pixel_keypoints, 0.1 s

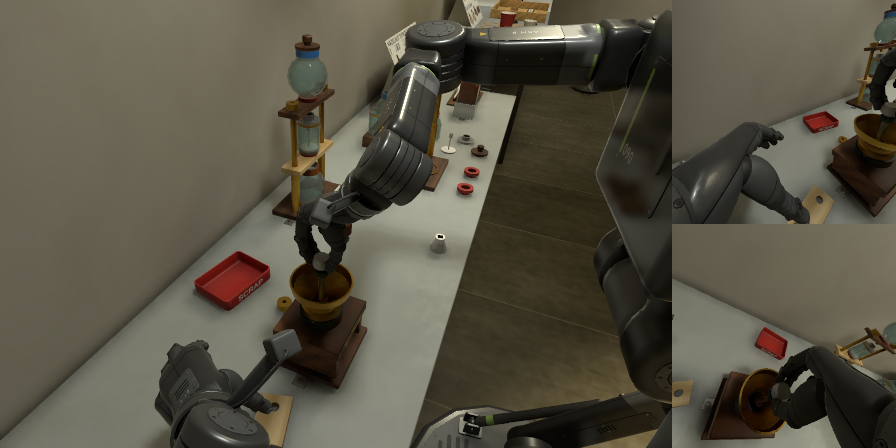R -23 55 677, -2 81 58, -73 -41 55, 21, tips 16 28 124, 24 63 125, 6 65 125, -10 40 63, -21 39 57. L -136 196 557, 18 37 91, 80 49 -35, 96, tips 15 12 123, 21 -106 124, 4 -106 125, -13 -107 122, -28 -104 102. Base. Camera 650, 2 -81 -58

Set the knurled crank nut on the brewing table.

R485452502493553514476548489t501515496i499493498m501493497r500500497l501500498 L348719501427769501363686501 B500500500
